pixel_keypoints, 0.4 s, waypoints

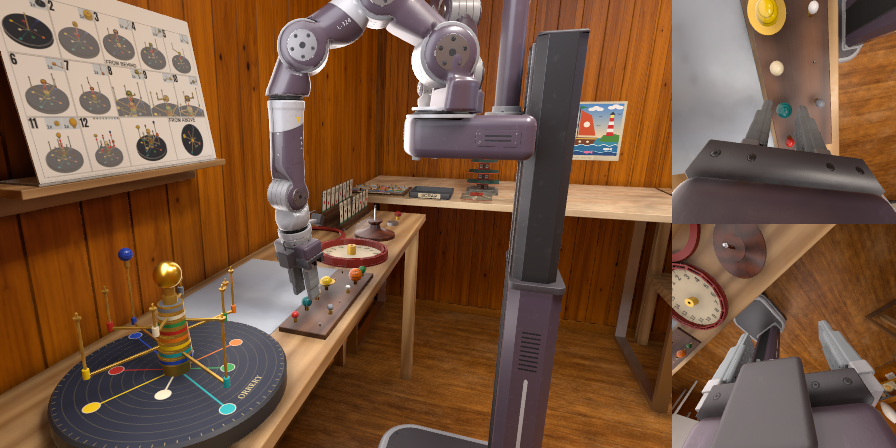R 309 -235 1457, 0 97 24, 75 -16 65, 94. L -66 145 928, 13 91 39, 77 16 -62, 34. Base. Camera 426, 0 -97 -24

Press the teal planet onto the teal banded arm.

R590344500578398500598396500 L460542505478618505461609505 B500500500
